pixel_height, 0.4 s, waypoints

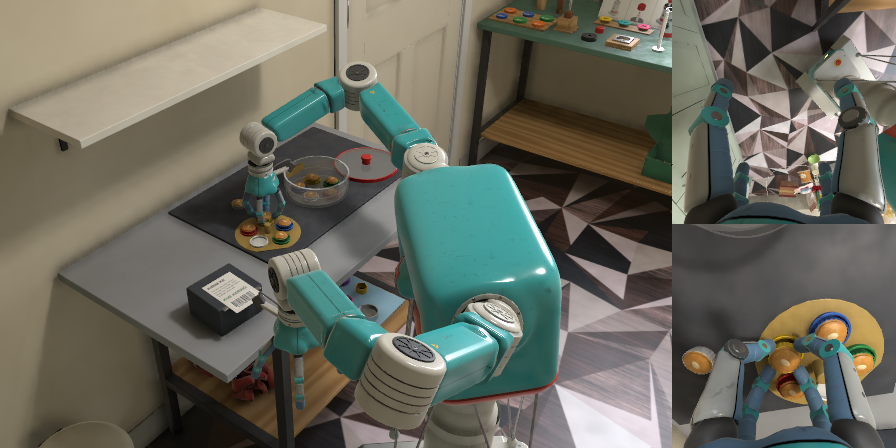R -185 1048 1540, 1 100 1, -11 1 -99, 32, tips 0 -21 123, 23 0 123, 0 24 123, -22 0 123. L -68 935 897, -1 100 0, -8 0 100, 126, tips 0 73 123, 73 0 123, 0 -73 123, -73 0 123. Base. Camera 1081, 0 57 82, 100 0 0

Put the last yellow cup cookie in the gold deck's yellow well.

R263215030500499500508t500495500i505500500m500505500r495500500 L298369146500500499500 B499500500
